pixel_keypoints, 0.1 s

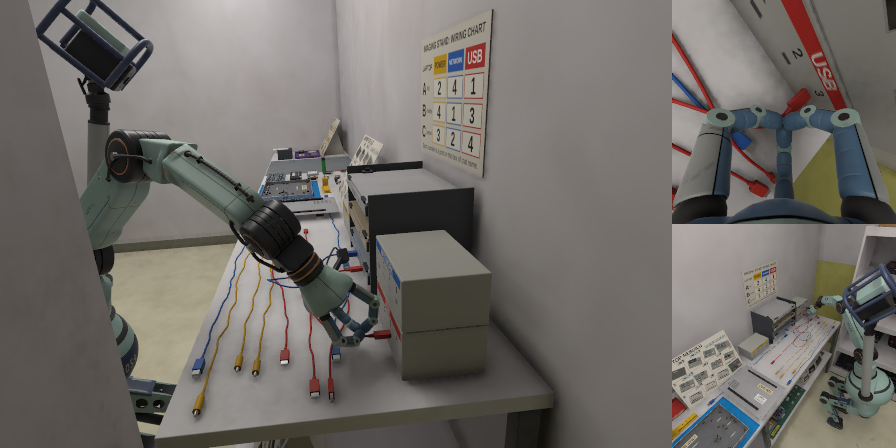R 50 195 711, 62 74 27, 41 -1 -91, 2, tips 0 -10 132, 7 4 130, -8 4 131. Base. Camera 448, -6 -95 -31

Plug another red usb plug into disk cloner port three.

R471580484508649498518660466t500489501i510506503m489506501 B500500500
